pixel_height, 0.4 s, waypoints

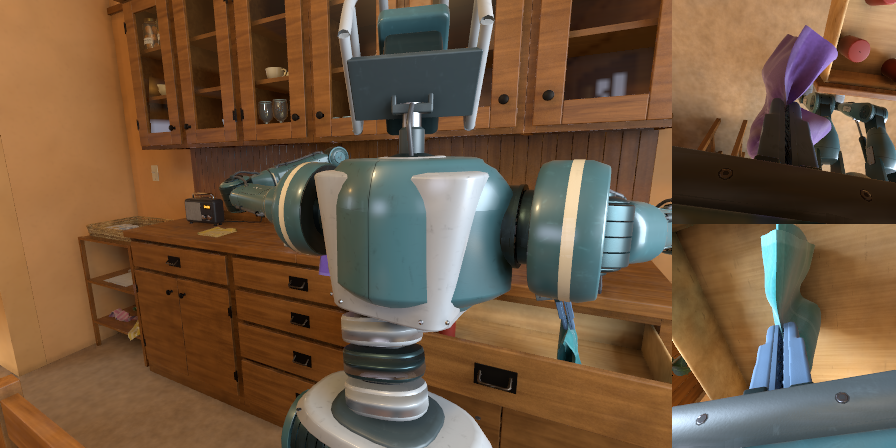R 568 442 850, 23 96 -13, -84 27 47, 3. L 0 228 1091, 1 100 -1, 82 -1 -58, 2. Base. Camera 599, -1 20 98, 100 3 0

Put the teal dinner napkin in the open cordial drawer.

R501330102491500483498 L337226371500500500498 B500500500
